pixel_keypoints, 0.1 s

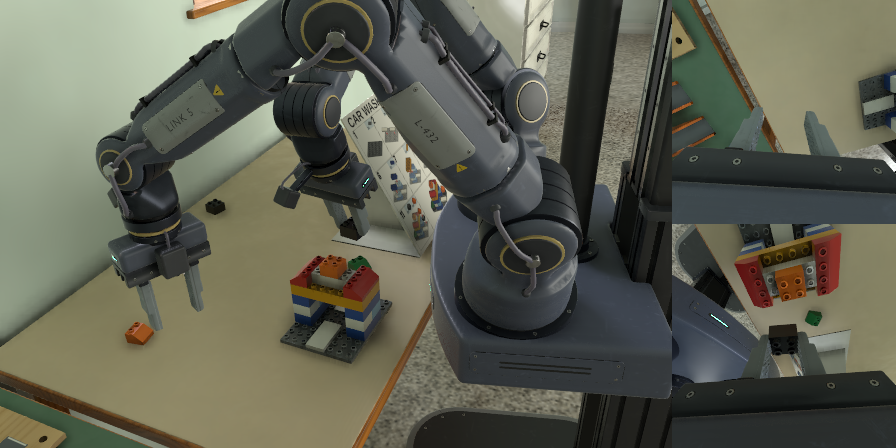R 25 -1 940, 28 65 71, -81 -24 54, 30. L -212 114 804, 7 87 49, 79 -35 51, 48. Base. Camera 639, -7 -87 -49

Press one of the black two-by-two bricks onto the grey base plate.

R487460439514545455503541437 B500500500
